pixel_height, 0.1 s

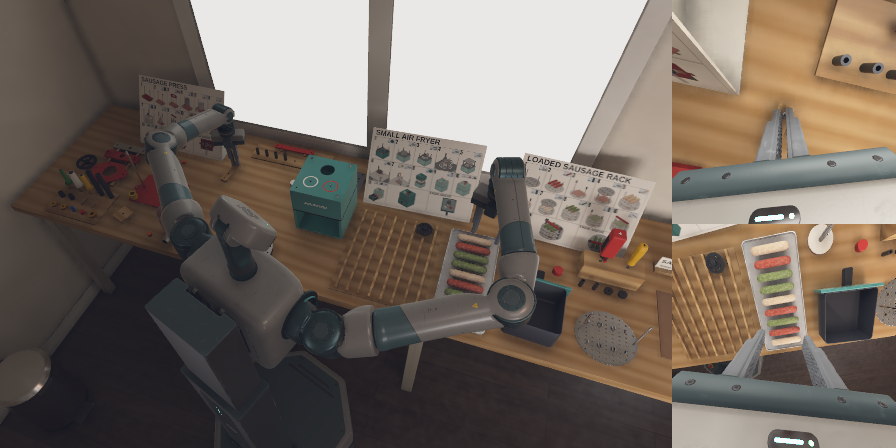R 399 1128 850, 0 100 0, 80 0 -61, 62. L -487 1416 1483, 0 100 0, 100 0 3, 8. Base. Camera 1446, -3 78 62, 100 4 0

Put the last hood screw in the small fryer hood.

R485233318 L234160037500500500492
